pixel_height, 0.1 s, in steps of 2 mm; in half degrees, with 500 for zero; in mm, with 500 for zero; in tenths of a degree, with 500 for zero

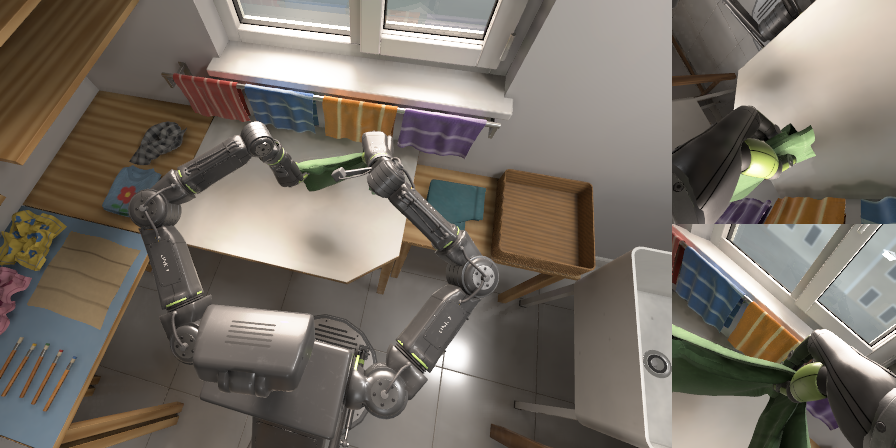R 34 774 532, -7 94 34, -2 -34 94, 0, tips 13 36 126, 19 51 126, 5 52 126, -12 46 120, -28 53 109. L -180 848 543, 26 71 65, -14 -64 75, 0, tips 16 -37 125, 21 -53 126, 5 -50 127, -12 -47 122, -28 -49 109. Base. Camera 1887, -6 92 39, 100 7 0

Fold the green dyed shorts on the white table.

R366157552496505512499t505528489i500485493m500493497r499500500l501499500 L293164524502504512500t502476490i499515494m500509495r500499500l500499500 B500500500
